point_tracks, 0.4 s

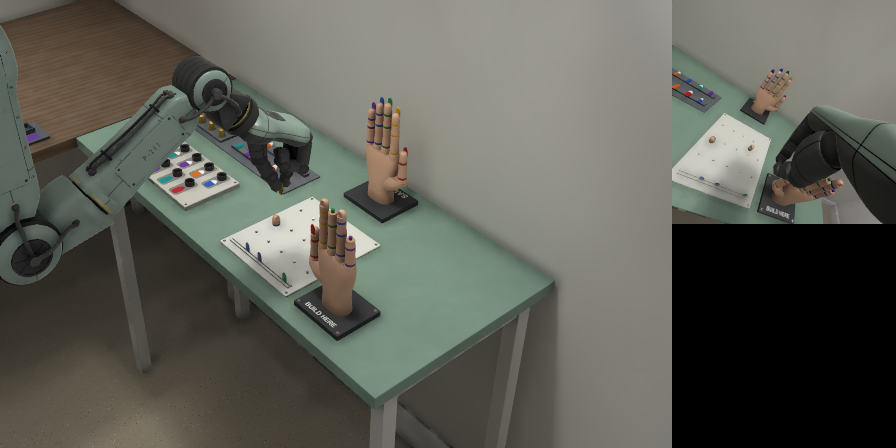R -93 -74 1512, 4 80 61, 85 -35 40, 0, tips 20 47 148, 22 63 150, 8 53 78, -13 51 69. Base. Camera 1066, 0 -80 -60
0: (274.2, 117.5, 1.439)
1: (274.9, 180.9, 1.508)
2: (285.2, 177.1, 1.516)
3: (0.020, 0.047, 0.148)
4: (0.022, 0.063, 0.150)
5: (0.008, 0.053, 0.078)
6: (-0.013, 0.051, 0.069)
base: (0.000, 0.000, 0.000)

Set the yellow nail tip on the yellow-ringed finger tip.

0: (299.9, 111.5, 1.384)
1: (300.6, 177.8, 1.452)
2: (311.1, 173.6, 1.460)
3: (0.020, 0.052, 0.146)
4: (0.023, 0.056, 0.148)
